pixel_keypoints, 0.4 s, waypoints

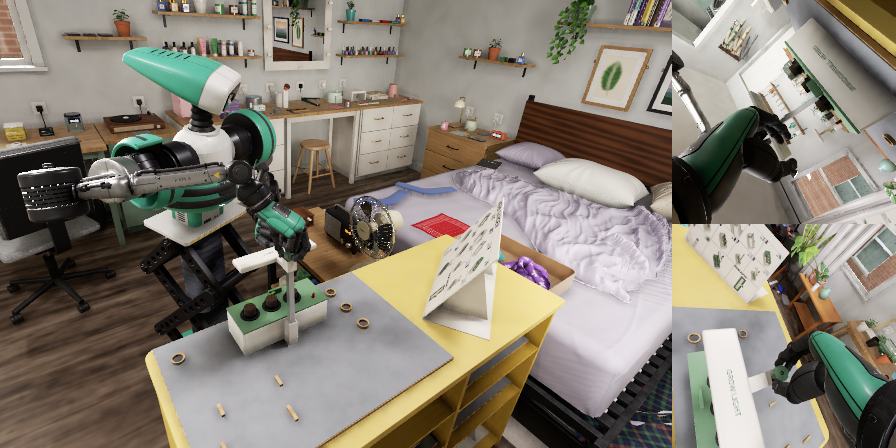R -107 67 892, -6 86 51, 99 13 -11, 17, tips 14 29 125, 24 61 126, 6 62 125, -10 41 57, -21 41 52. L -140 56 1101, 86 29 -42, 51 -39 77, 30, tips 15 -24 124, 23 -70 125, 6 -70 126, -10 -40 66, -21 -39 60. Base. Camera 1583, 6 -88 -48

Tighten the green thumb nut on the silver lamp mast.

R454473503451537509456544494t504516496i498492498m500494497r500501499l500500500 L418510500455523497446532503t500500500i500500500m500500500r500500499l500500499 B500500500
